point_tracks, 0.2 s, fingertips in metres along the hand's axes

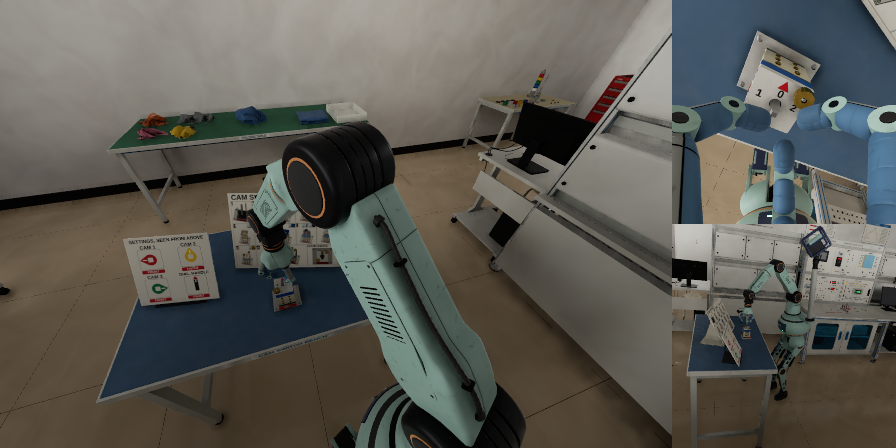R -173 169 731, 0 73 68, 97 -16 17, 24, tips 0 -20 132, 17 10 133, -17 10 133. Base. Camera 748, 0 -74 -68
0: (275.1, 250.9, 0.650)
1: (275.0, 276.0, 0.728)
2: (288.7, 273.4, 0.735)
3 thumb: (0.000, -0.020, 0.132)
4 index: (0.017, 0.010, 0.133)
5 middle: (-0.017, 0.010, 0.133)
base: (0.000, 0.000, 0.000)

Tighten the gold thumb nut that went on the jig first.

0: (272.9, 253.3, 0.643)
1: (273.4, 280.4, 0.715)
2: (286.1, 273.9, 0.733)
